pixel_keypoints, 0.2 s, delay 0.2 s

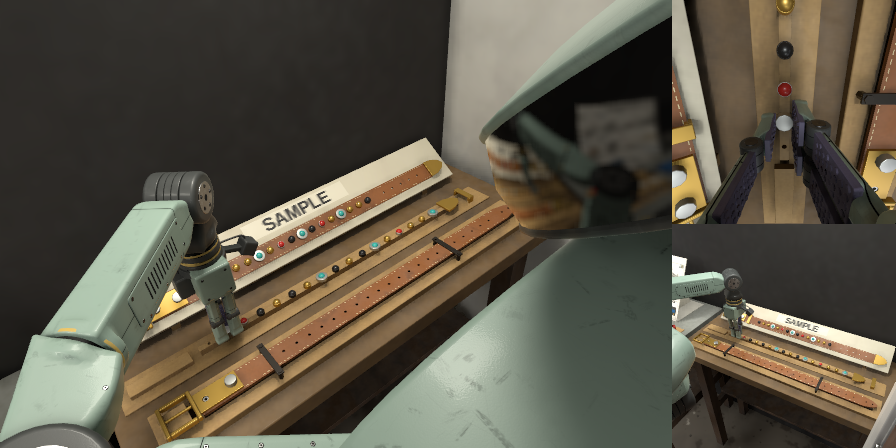R -181 162 729, 8 80 60, 60 44 -67, 15. Base. Camera 576, -8 -79 -60

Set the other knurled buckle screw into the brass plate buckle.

R368560493383638486390648501 B500500500
